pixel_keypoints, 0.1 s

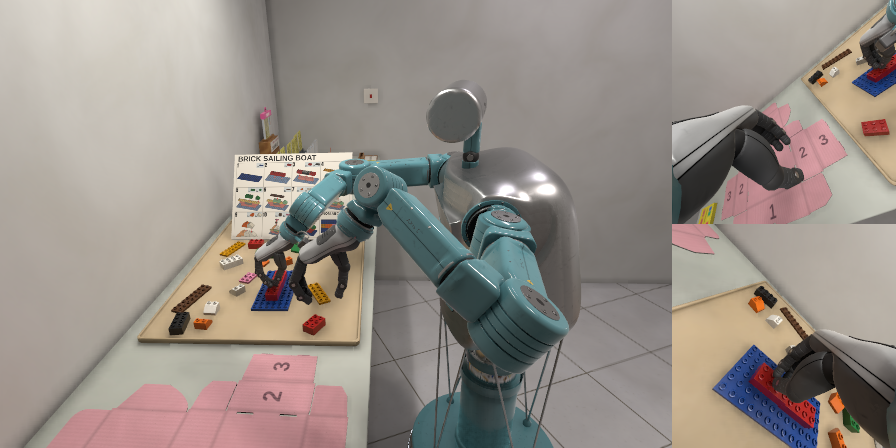R -164 152 1088, 6 92 40, -99 2 10, 0, tips 15 42 122, 21 54 124, 4 56 124. L -23 125 761, 5 92 39, 100 -7 3, 40, tips 15 -19 124, 21 -74 125, 4 -75 126. Base. Camera 617, -5 -92 -40

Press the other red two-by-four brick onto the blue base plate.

R433533508443593507433593508t500500501i500499500m500500501 L482512500504599500468602500t500500500i500500500m500500500 B500500500
